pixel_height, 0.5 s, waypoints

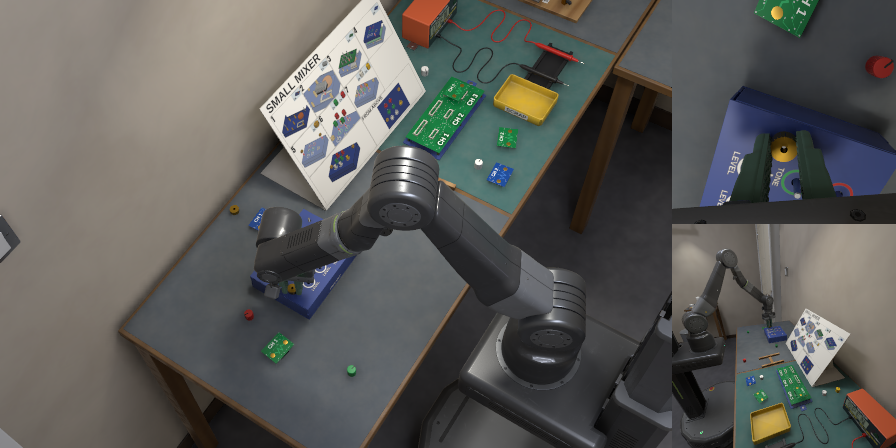R -183 1584 844, 0 100 0, -99 0 15, 19. Base. Camera 1652, -5 85 53, 100 6 0

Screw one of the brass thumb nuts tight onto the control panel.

R291286069500632500494 B500500500
